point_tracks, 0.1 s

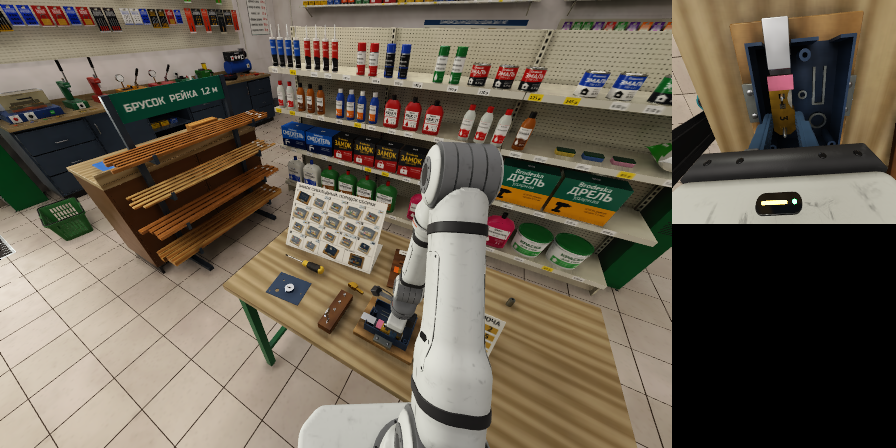R 191 344 796, -1 77 64, 50 -55 67, 31. Base. Camera 824, 0 -77 -64
0: (400.6, 309.0, 0.719)
1: (391.2, 336.0, 0.779)
2: (396.7, 322.7, 0.813)
base: (0.000, 0.000, 0.000)

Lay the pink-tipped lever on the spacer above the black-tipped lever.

0: (400.5, 309.5, 0.720)
1: (391.3, 335.8, 0.781)
2: (396.4, 323.4, 0.813)
